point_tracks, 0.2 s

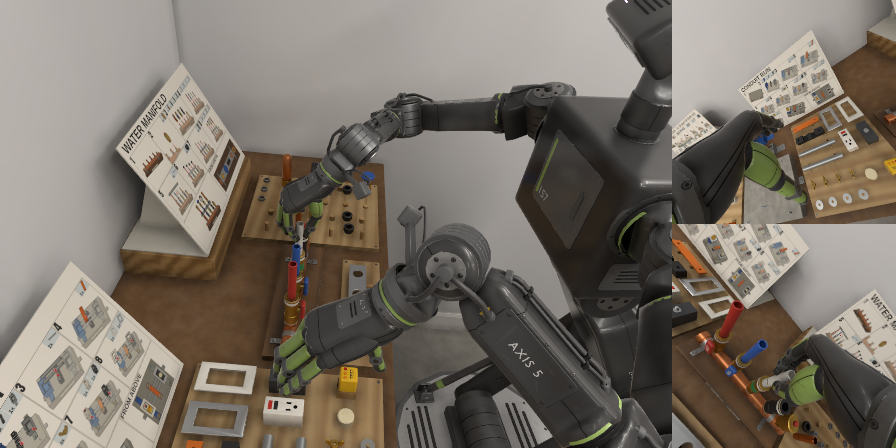R -75 20 1003, -10 74 66, -96 9 -25, 7, tips 16 33 124, 24 54 125, 6 56 126, -10 43 56, -22 42 51. L -4 176 608, -7 77 64, 99 1 11, 96, tips 15 12 123, 21 -106 124, 4 -106 125, -13 -107 122, -28 -104 102. Base. Camera 1635, 8 -77 -64
0: (301.4, 186.3, 0.923)
1: (304.7, 232.1, 1.006)
2: (291.9, 233.4, 1.000)
3: (0.016, 0.033, 0.124)
4: (0.024, 0.054, 0.125)
5: (0.006, 0.056, 0.126)
6: (-0.010, 0.043, 0.056)
7: (-0.022, 0.042, 0.051)
10: (339.4, 300.1, 0.531)
11: (377.7, 363.5, 0.614)
12: (284.6, 365.9, 0.601)
13: (0.015, 0.012, 0.123)
14: (0.021, -0.106, 0.124)
15: (0.004, -0.106, 0.125)
16: (-0.013, -0.107, 0.122)
17: (-0.028, -0.104, 0.102)
base: (0.000, 0.000, 0.000)

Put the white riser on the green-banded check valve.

0: (300.9, 187.8, 0.926)
1: (302.7, 233.5, 1.008)
2: (293.1, 234.5, 1.003)
3: (0.016, 0.046, 0.120)
4: (0.022, 0.049, 0.123)
5: (0.006, 0.048, 0.122)
6: (-0.011, 0.043, 0.056)
7: (-0.021, 0.041, 0.051)
10: (339.6, 300.0, 0.531)
11: (377.8, 363.4, 0.614)
12: (284.7, 365.8, 0.601)
